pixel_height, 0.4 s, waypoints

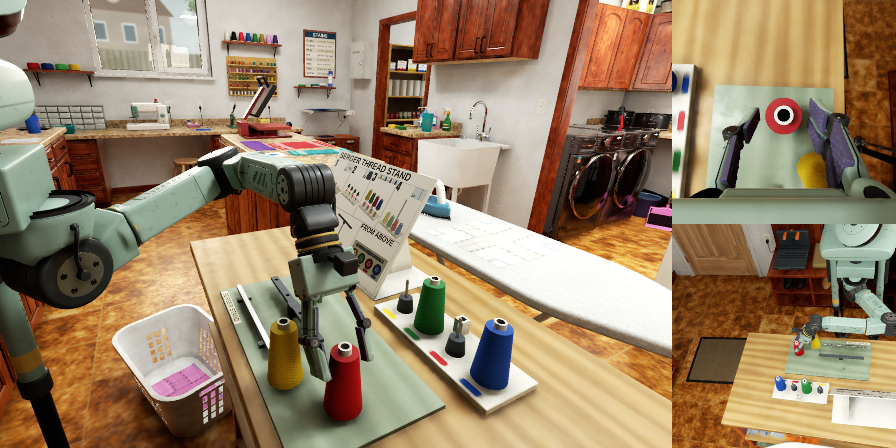R 18 351 403, 24 87 -44, -87 0 -49, 62. Base. Camera 448, 1 36 93, 100 -2 0

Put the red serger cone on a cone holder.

R342356097500500500460 B500500500
